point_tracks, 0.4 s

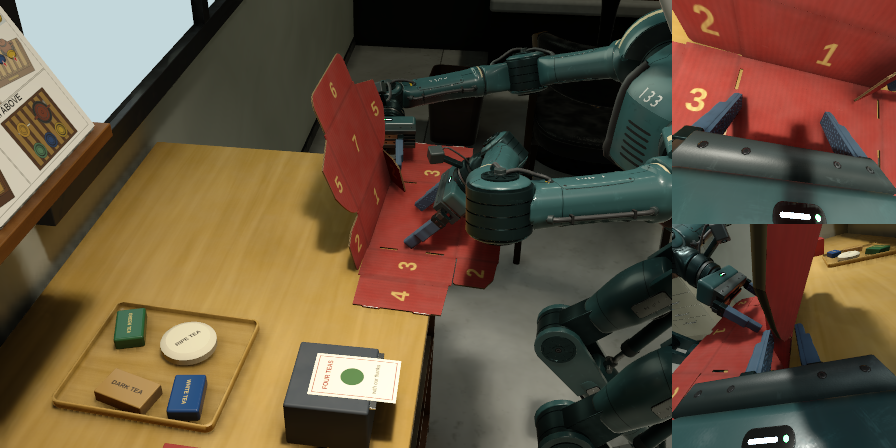R 99 -115 1556, -5 72 -69, -100 -1 6, 31. L 147 -4 1451, -63 53 56, 24 -56 80, 110. Base. Camera 1644, -3 -82 -57
0: (386.8, 123.7, 1.638)
1: (399.7, 163.6, 1.554)
2: (373.4, 163.5, 1.557)
10: (464.8, 183.2, 1.383)
11: (422.0, 201.3, 1.502)
12: (410.8, 241.5, 1.399)
base: (0.000, 0.000, 0.000)

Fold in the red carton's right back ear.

0: (388.3, 125.5, 1.634)
1: (396.1, 165.6, 1.551)
2: (380.0, 165.6, 1.553)
10: (463.5, 188.0, 1.389)
11: (421.9, 207.4, 1.508)
12: (411.2, 247.4, 1.404)
